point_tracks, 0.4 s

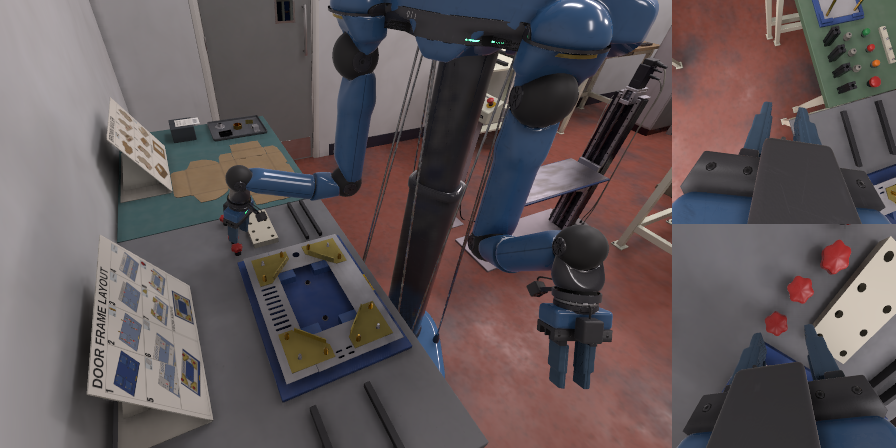R -315 30 1155, -19 71 68, 36 -60 72, 50. L 395 261 604, -3 100 7, -100 -3 -1, 30. Base. Camera 861, 3 -77 -64
0: (238.0, 204.7, 1.074)
1: (231.5, 239.0, 1.130)
2: (243.5, 225.6, 1.181)
10: (574.0, 307.6, 0.595)
11: (553.5, 376.6, 0.603)
12: (583.1, 377.3, 0.604)
base: (0.000, 0.000, 0.000)

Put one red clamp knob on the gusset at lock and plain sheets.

0: (215.6, 186.4, 1.140)
1: (214.3, 221.2, 1.194)
2: (226.4, 209.2, 1.244)
10: (574.0, 307.4, 0.595)
11: (553.6, 376.4, 0.604)
12: (583.1, 377.1, 0.604)
